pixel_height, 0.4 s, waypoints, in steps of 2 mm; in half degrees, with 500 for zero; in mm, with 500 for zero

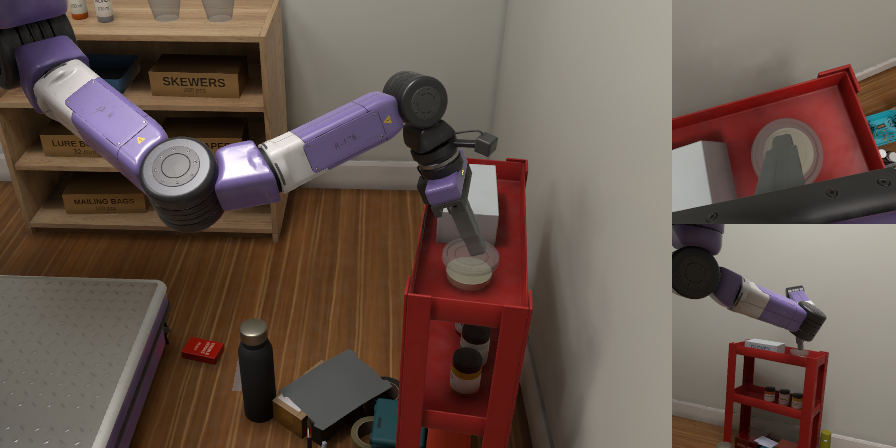R 213 677 939, 41 91 -10, -24 0 -97, 0. Camera 1256, 0 56 83, 100 1 0

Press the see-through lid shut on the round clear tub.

R474251284500499500501
